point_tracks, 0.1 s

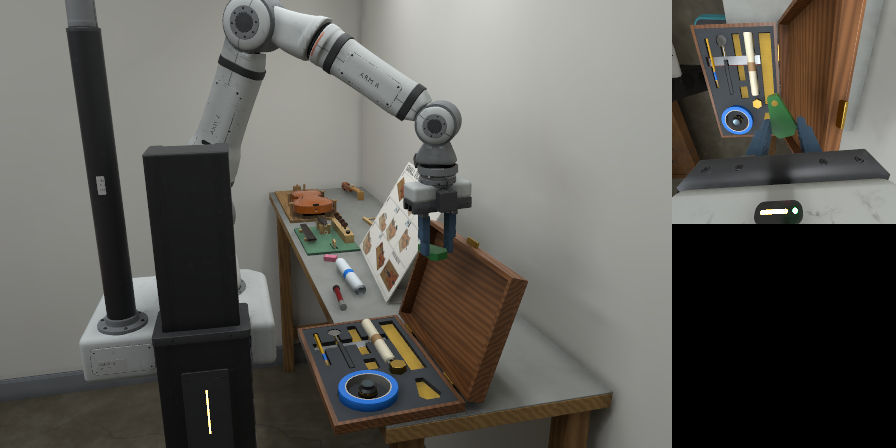R 183 41 1034, 4 95 30, 96 -12 26, 36. Base. Camera 582, -1 -96 -29
0: (436.6, 181.3, 0.997)
1: (421.6, 247.8, 1.026)
2: (449.6, 243.7, 1.041)
base: (0.000, 0.000, 0.000)

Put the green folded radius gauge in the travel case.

0: (434.6, 210.1, 0.980)
1: (427.8, 275.4, 1.013)
2: (439.0, 274.1, 1.018)
base: (0.000, 0.000, 0.001)
